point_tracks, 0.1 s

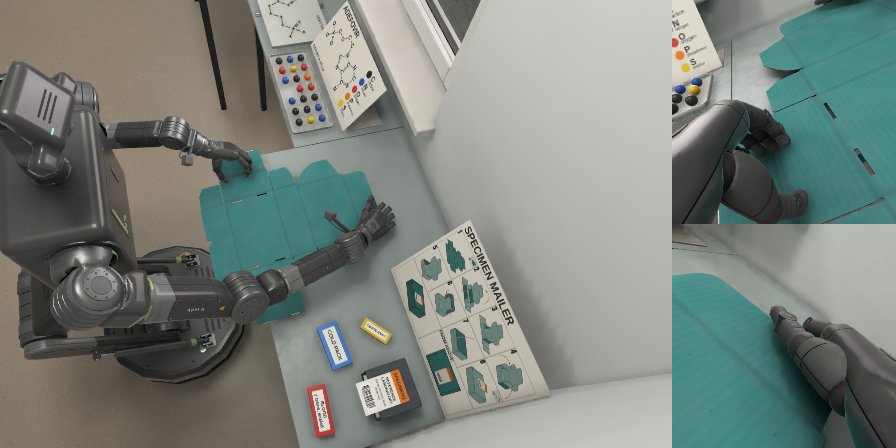R 101 -7 1349, -2 4 100, 76 -65 4, 0, tips 64 96 80, 23 81 105, 5 84 111, -13 78 105, -32 69 91. L -307 -146 1340, 16 64 75, -95 31 -7, 49, tips 15 -16 124, 21 -80 125, 4 -81 125, -12 -84 121, -28 -85 109. Base. Camera 1200, 10 -42 -90
0: (372.1, 218.5, 1.229)
1: (365.5, 222.7, 1.348)
2: (370.4, 218.5, 1.349)
3: (0.064, 0.096, 0.080)
4: (0.023, 0.081, 0.105)
5: (0.005, 0.084, 0.111)
6: (-0.013, 0.078, 0.105)
7: (-0.032, 0.069, 0.091)
10: (220.7, 145.0, 1.250)
11: (223.7, 178.8, 1.338)
12: (245.5, 171.8, 1.342)
13: (0.015, -0.016, 0.124)
14: (0.021, -0.080, 0.125)
15: (0.004, -0.081, 0.125)
16: (-0.012, -0.084, 0.121)
17: (-0.028, -0.085, 0.109)
base: (0.000, 0.000, 0.000)

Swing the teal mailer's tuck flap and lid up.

0: (372.2, 218.2, 1.229)
1: (365.6, 222.5, 1.348)
2: (370.5, 218.2, 1.349)
4: (0.024, 0.080, 0.105)
10: (229.7, 140.2, 1.253)
11: (228.3, 173.6, 1.341)
12: (251.9, 167.0, 1.351)
13: (0.015, -0.013, 0.124)
14: (0.021, -0.081, 0.125)
15: (0.004, -0.082, 0.125)
16: (-0.013, -0.083, 0.121)
